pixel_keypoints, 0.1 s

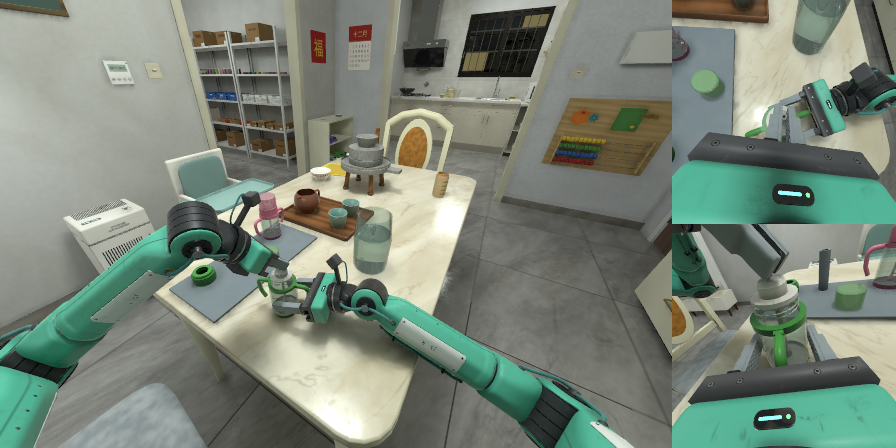R -123 171 592, -94 5 33, 26 -50 83, 65. L -124 88 545, 46 37 80, 73 36 -58, 7. Base. Camera 1264, 0 -85 -52

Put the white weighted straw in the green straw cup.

R495606500442621508455587494 L403533502450564493439551509 B500500500
